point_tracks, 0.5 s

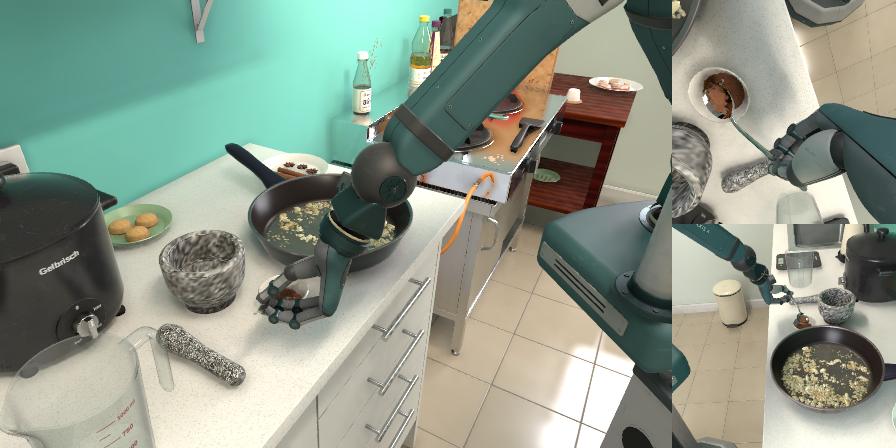R -91 103 665, -92 30 25, 36 90 25, 0, tips 16 42 124, 25 55 125, 7 54 125. Camera 530, 0 -85 -53
0: (349.9, 275.2, 0.635)
1: (264.1, 293.4, 0.662)
2: (270.0, 306.1, 0.667)
3: (0.016, 0.042, 0.124)
4: (0.025, 0.055, 0.125)
5: (0.007, 0.054, 0.125)

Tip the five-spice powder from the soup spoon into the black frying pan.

0: (370.2, 281.6, 0.659)
1: (281.1, 295.5, 0.662)
2: (285.2, 307.8, 0.670)
3: (0.019, 0.063, 0.115)
4: (0.022, 0.043, 0.120)
5: (0.006, 0.043, 0.119)
